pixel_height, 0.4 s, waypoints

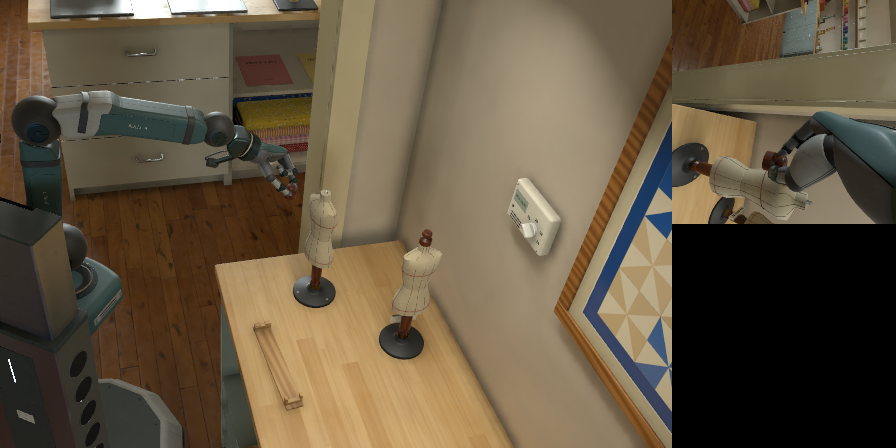R -3 1039 1352, 56 75 -36, 54 0 84, 5, tips 15 32 124, 16 60 125, 7 45 63. Base. Camera 1330, 6 64 76, 99 -10 0

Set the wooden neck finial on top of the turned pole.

R301153390500500500495t501516495i502484494m500499500 B500500500
